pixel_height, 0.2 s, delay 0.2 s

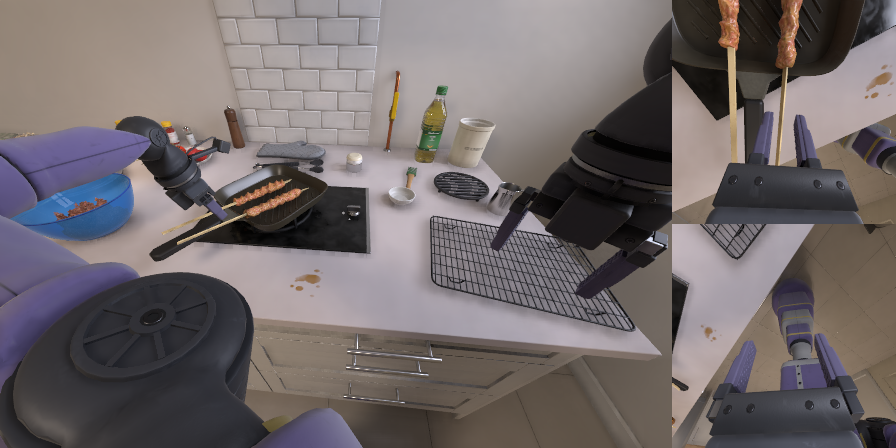R 214 181 152, 0 100 0, 64 0 -77, 68. L -259 296 386, 20 95 24, 77 0 -64, 24. Camera 421, 0 65 76, 100 0 0

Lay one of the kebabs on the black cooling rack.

R542259241500500500500 L219213112500499500500
